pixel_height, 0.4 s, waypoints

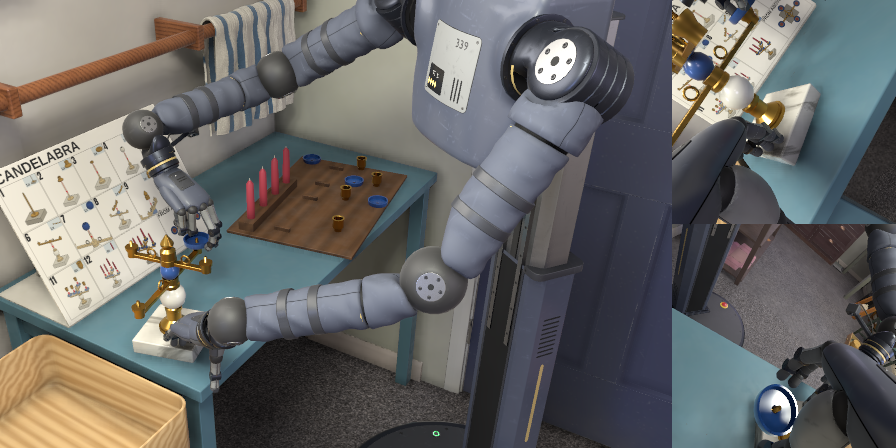R -247 717 1206, 0 100 0, 81 0 -59, 63, tips 15 8 124, 24 85 126, 6 86 125, -10 41 64, -22 40 58. L -214 850 1001, -18 98 9, 51 17 -84, 96, tips 15 12 123, 21 -106 124, 4 -106 125, -13 -107 122, -28 -104 102. Base. Camera 882, 1 49 87, 100 -3 0

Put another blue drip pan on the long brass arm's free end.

R203220189500490500501t500500500i500500500m500500500r500499502l500500500 L201362029499500499500t500500500i500500500m500504501 B500500500
